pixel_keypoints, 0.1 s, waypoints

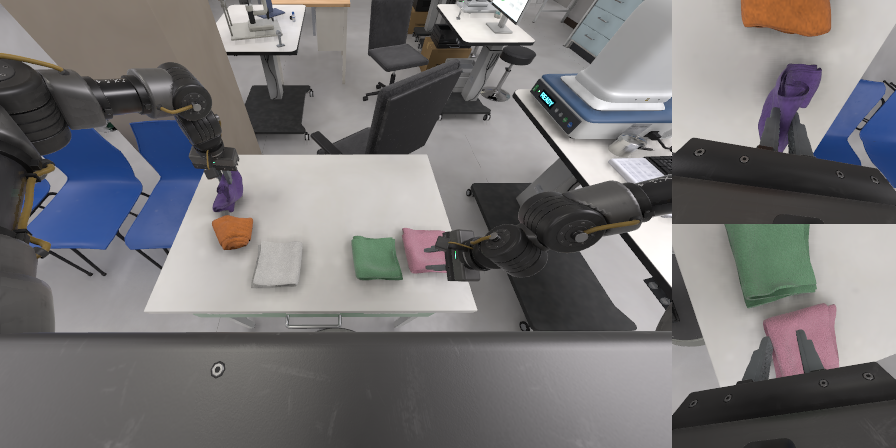R 251 92 593, -31 21 93, 0 -97 23, 34. L -347 -139 704, -14 44 89, -99 -4 -14, 12. Base. Camera 1433, 0 -53 -85

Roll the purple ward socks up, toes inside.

R632544501594566501592535501 L371382474382426478390427477
